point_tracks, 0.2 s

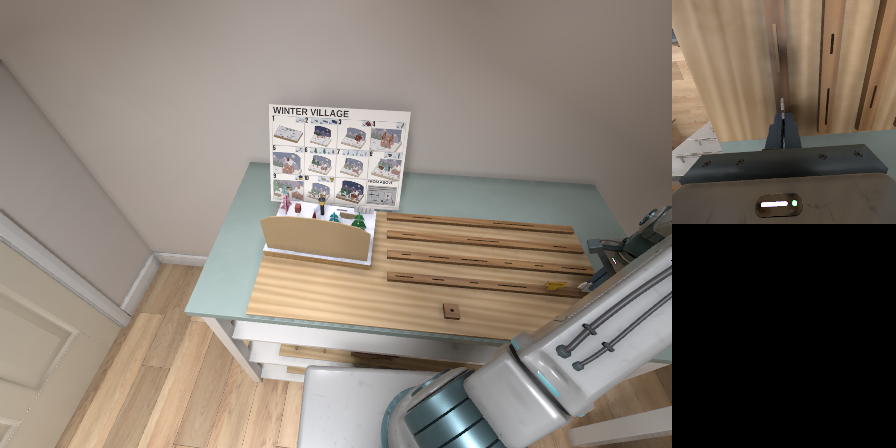R 640 151 763, 0 64 77, 10 -77 63, 2. Base. Camera 1542, 0 -64 -77
0: (629.5, 257.3, 0.671)
1: (595.8, 288.1, 0.756)
2: (591.9, 280.1, 0.770)
base: (0.000, 0.000, 0.000)

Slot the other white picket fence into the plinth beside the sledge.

0: (632.3, 244.2, 0.649)
1: (597.3, 277.1, 0.735)
2: (593.2, 269.7, 0.748)
